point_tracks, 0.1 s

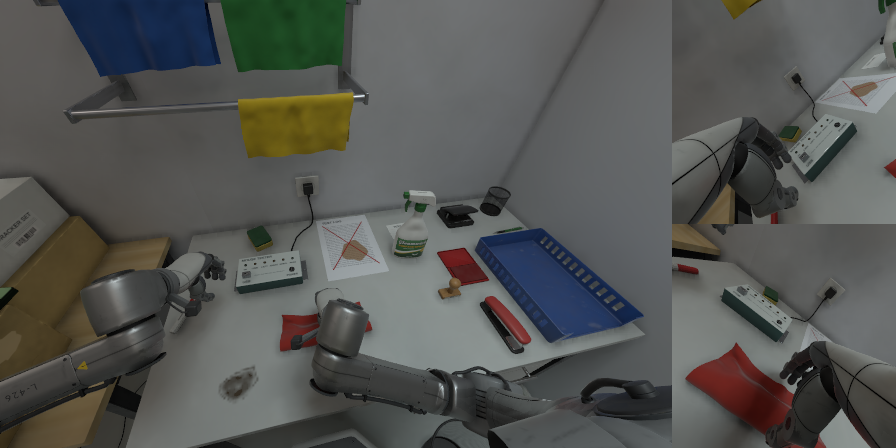R -25 254 639, 0 73 68, -21 -66 72, 68, tips 12 9 134, 25 93 136, 7 93 136, -11 93 131. L -293 149 592, 1 60 80, -6 80 -60, 33, tips 15 -26 134, 25 -76 135, 7 -76 135, -11 -76 131. Base. Head -11 43. Camera 1413, 0 -73 -68
0: (324.0, 296.2, 0.558)
1: (328.8, 337.5, 0.608)
2: (322.7, 305.5, 0.671)
3: (0.012, 0.009, 0.134)
4: (0.025, 0.093, 0.136)
5: (0.007, 0.093, 0.136)
6: (-0.011, 0.093, 0.131)
10: (189.5, 260.9, 0.496)
11: (209.4, 295.4, 0.576)
12: (217.2, 274.5, 0.608)
13: (0.015, -0.026, 0.134)
14: (0.025, -0.076, 0.135)
15: (0.007, -0.076, 0.135)
16: (-0.011, -0.076, 0.131)
base: (0.000, 0.000, 0.000)
head: (-0.200, 0.749)

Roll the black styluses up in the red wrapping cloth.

0: (321.5, 301.6, 0.566)
1: (326.4, 342.0, 0.616)
2: (320.7, 309.9, 0.679)
6: (-0.011, 0.094, 0.131)
10: (190.2, 260.7, 0.497)
11: (209.9, 295.3, 0.577)
12: (217.7, 274.3, 0.609)
15: (0.007, -0.075, 0.135)
